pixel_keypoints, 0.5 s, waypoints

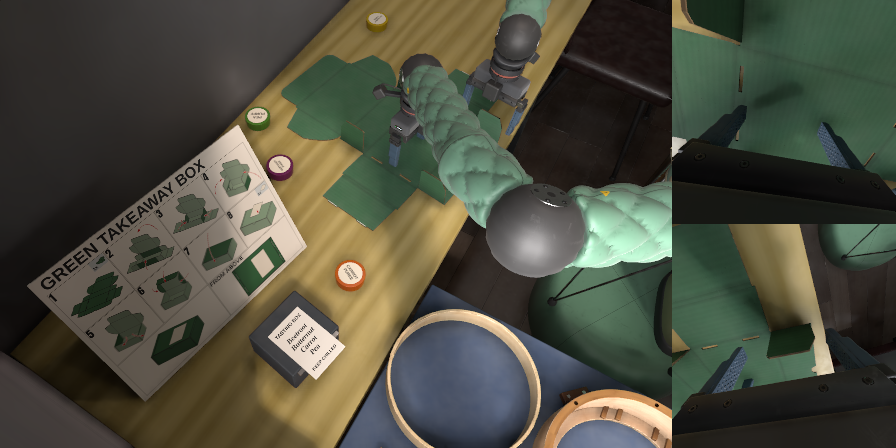R 349 -247 1240, -7 60 80, 77 54 -35, 110. L 166 -178 1244, -2 56 83, 64 -63 43, 100. Camera 976, 0 -54 -84

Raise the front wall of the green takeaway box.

R663282511622324511672365510 L577333508584367507555411507
